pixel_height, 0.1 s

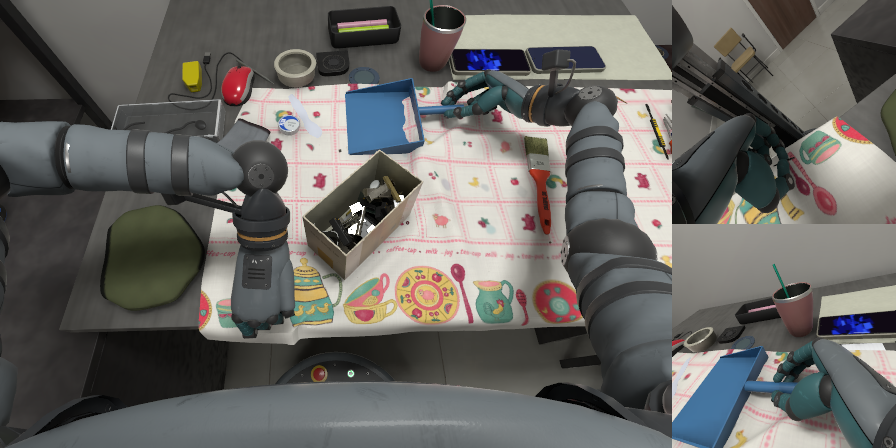R 221 473 489, -79 61 4, 5 0 100, 9, tips 15 35 124, 23 58 125, 6 59 125, -10 43 56, -22 42 51. L -107 490 105, 0 100 -6, 6 6 100, 0, tips 18 -39 104, 20 -52 108, 7 -44 64, -10 -43 57, -22 -42 52. Camera 508, 0 89 45, 100 0 0

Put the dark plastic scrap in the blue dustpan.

R449107034500500500491t501514495i499493497m499491495r500500500l500500500 L258303034502508500500t500499500i501504497m500500501r500500500l500500500
